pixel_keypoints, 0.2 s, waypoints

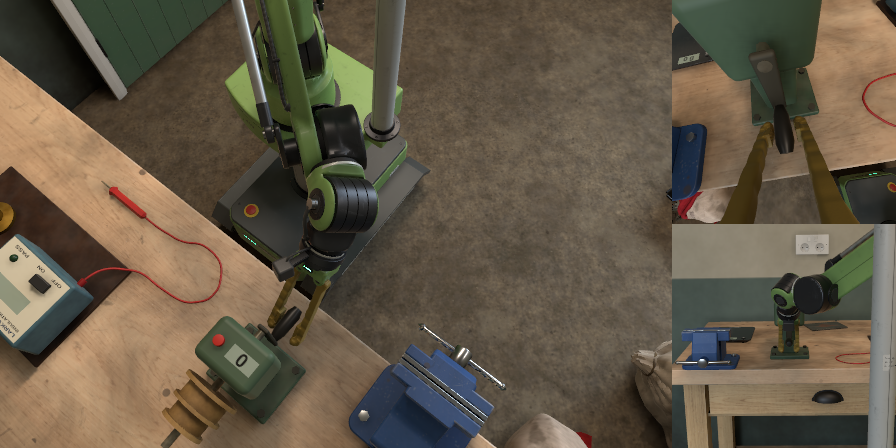R -80 169 854, -35 76 54, -78 -56 28, 31. Camera 1751, -3 -40 -92

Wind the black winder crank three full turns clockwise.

R493527473491639467443583483
